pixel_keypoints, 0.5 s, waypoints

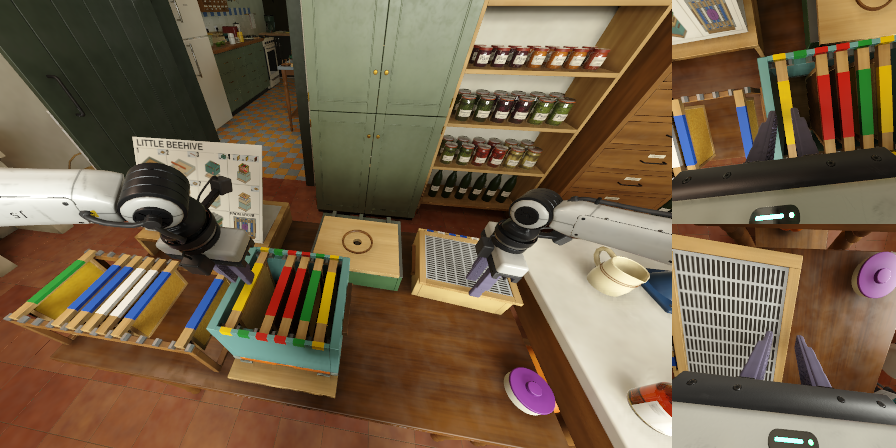R 360 157 584, 0 72 70, -26 68 -69, 38. L -202 112 479, 3 56 83, 99 10 -11, 24. Base. Camera 652, 0 -72 -69

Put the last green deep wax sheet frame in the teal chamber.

R659546500 L299493638347537611330534610 B500500500
